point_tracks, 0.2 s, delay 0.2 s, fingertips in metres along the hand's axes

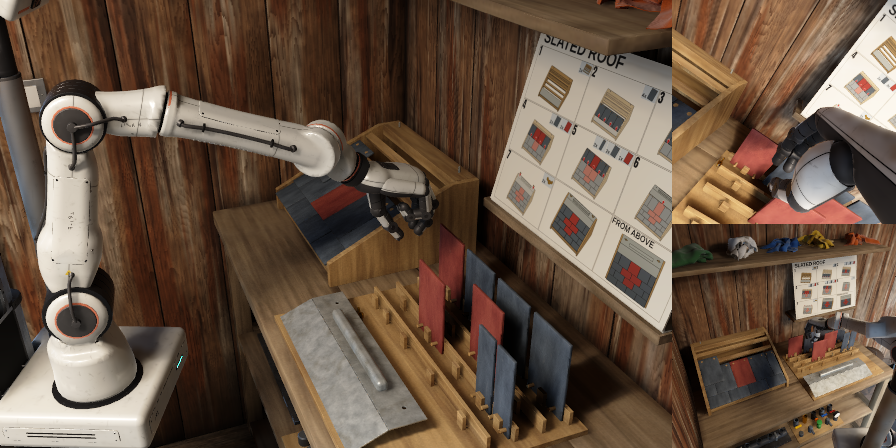R 144 7 1481, 25 80 55, 90 -40 18, 18, tips 21 47 176, 34 86 178, 9 86 178, -14 57 93, -30 55 85. Base. Camera 928, -4 -89 -46
0: (393.7, 177.5, 1.416)
1: (397.3, 230.3, 1.478)
2: (413.7, 222.9, 1.485)
3 thumb: (0.021, 0.047, 0.176)
4 index: (0.034, 0.086, 0.178)
5 middle: (0.009, 0.086, 0.178)
6 ring: (-0.014, 0.057, 0.093)
7 little: (-0.030, 0.055, 0.085)
base: (0.000, 0.000, 0.000)

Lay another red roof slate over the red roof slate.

0: (428.6, 195.2, 1.357)
1: (421.5, 252.6, 1.410)
2: (439.4, 247.9, 1.419)
5 middle: (0.009, 0.087, 0.177)
6 ring: (-0.014, 0.056, 0.092)
